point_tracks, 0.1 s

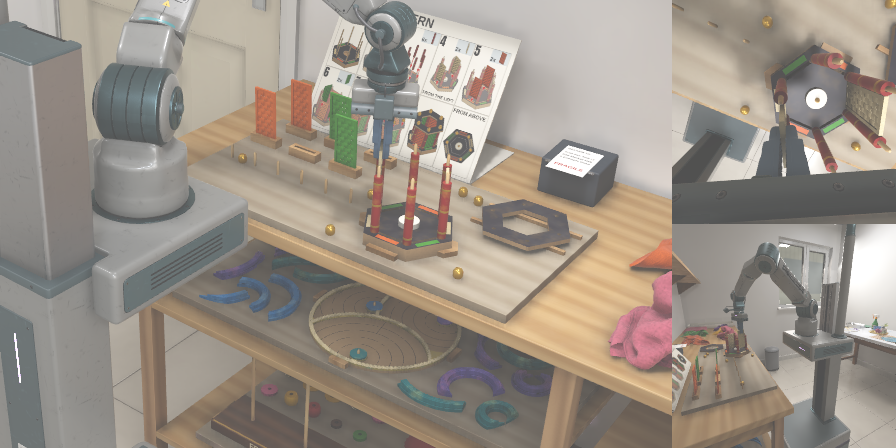R 79 -127 1934, -5 87 49, 99 9 -6, 4. Base. Camera 1027, 5 -87 -50
0: (385.4, 84.6, 1.875)
1: (373.6, 148.7, 1.935)
2: (387.4, 149.9, 1.933)
base: (0.000, 0.000, 0.000)

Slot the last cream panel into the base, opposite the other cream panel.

0: (384.2, 96.8, 1.886)
1: (373.8, 160.3, 1.945)
2: (385.3, 161.2, 1.944)
